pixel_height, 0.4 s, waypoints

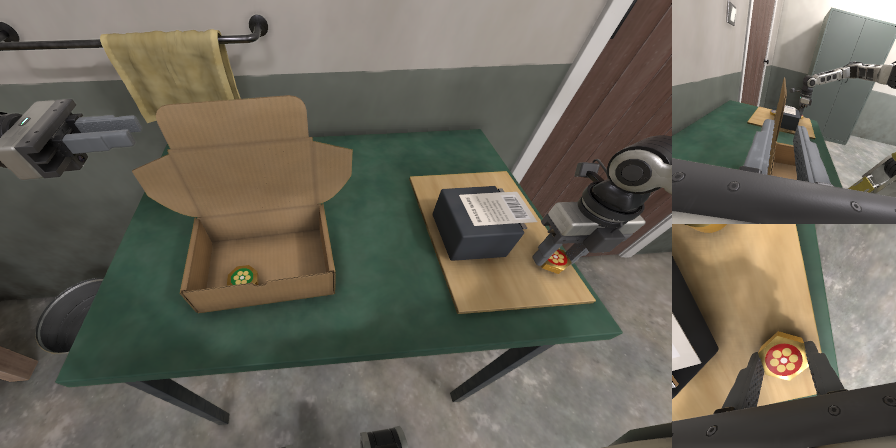R 394 451 302, 0 100 0, 100 0 4, 46. L -282 227 353, 99 0 15, 15 0 -99, 24. Base. Head -8 50. Camera 484, 0 77 64, 100 0 0

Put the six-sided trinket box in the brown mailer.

R572230106500500500487 L124130256 B500500500
